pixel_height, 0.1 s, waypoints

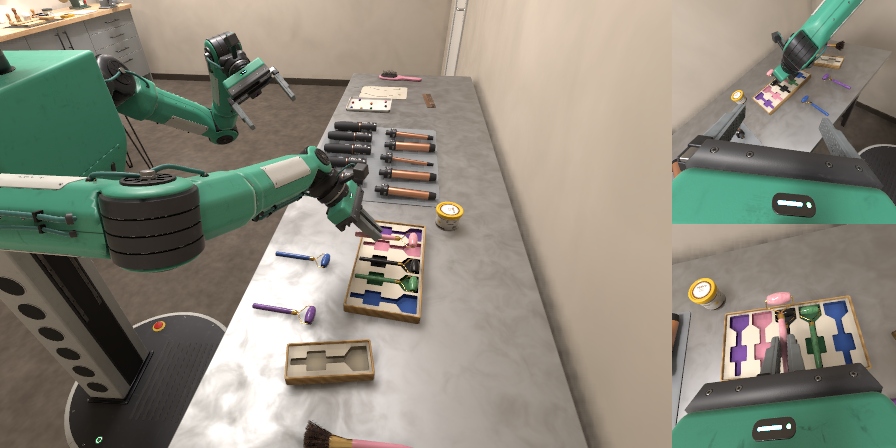R 76 525 622, 68 73 -12, -18 0 -98, 11. L -166 328 855, 59 51 -63, -81 40 -43, 110. Camera 630, -2 63 78, 100 2 0

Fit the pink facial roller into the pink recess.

R382226088500497498489 L270109302500500500500
